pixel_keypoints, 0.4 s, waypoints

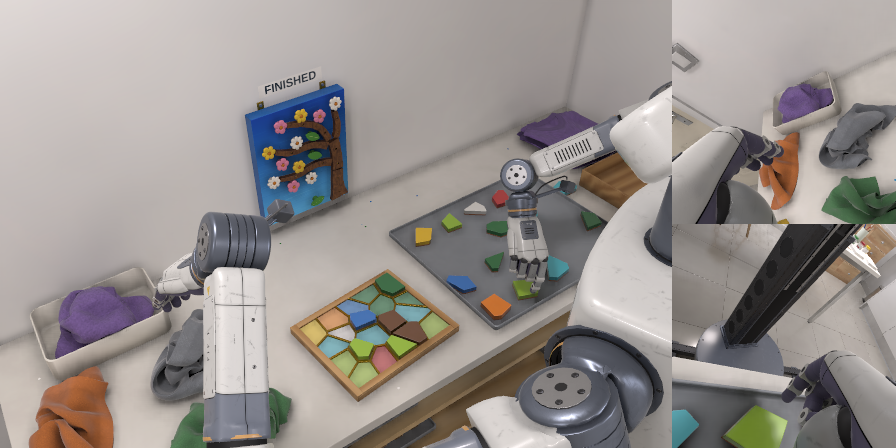R 416 113 1374, 4 77 63, 9 63 -78, 35, tips 15 12 124, 15 81 126, 7 43 74, -10 40 66, -22 39 60. L -182 127 915, 5 77 63, 79 36 -49, 96, tips 15 12 123, 21 -106 124, 4 -106 125, -12 -107 122, -28 -104 102. Base. Camera 1028, -5 -77 -63

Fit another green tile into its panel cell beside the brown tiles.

R697529514684575515693605512t500500500i500500500m500500500r500500500l500500500 L358538500 B500500500
